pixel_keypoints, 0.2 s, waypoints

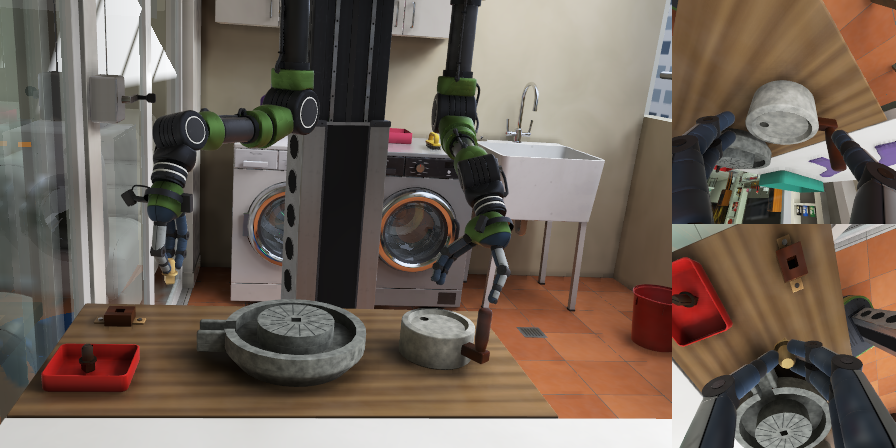R -302 69 1155, -5 94 34, 16 -32 93, 8, tips 0 -13 145, 12 12 146, -12 12 147. L 249 118 1225, -41 90 -12, 71 23 -66, 106, tips 0 63 146, 12 -61 147, -12 -61 146. Base. Camera 545, 6 -96 -27

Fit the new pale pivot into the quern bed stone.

R359437481360536484361530478t500508497i500494498m500492497 L651506500657606498600575501t500499500i500500500m500500500 B500500500
